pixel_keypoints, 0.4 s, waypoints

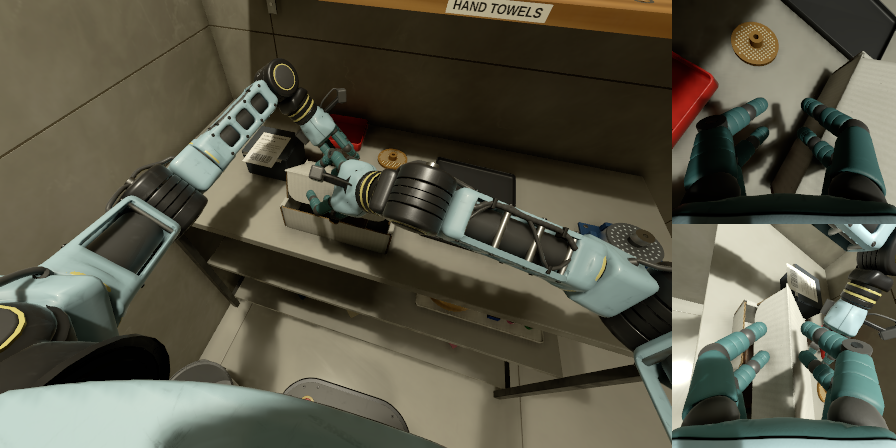R -21 -73 495, -53 -21 82, 28 -96 -6, 34, tips 19 -25 131, 19 25 131, -19 25 131, -19 -25 131. L 24 -165 654, 63 49 60, 22 63 -74, 34, tips 19 25 131, 19 -25 131, -19 -25 131, -19 24 130. Base. Head 16 54. Camera 506, 0 -59 -81

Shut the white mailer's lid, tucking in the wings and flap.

R526464538485464532492427526t500501500i500500501m500500500r500501501 L475344502512404506506392498t500500500i500500500m500500500r500502501 B500500500
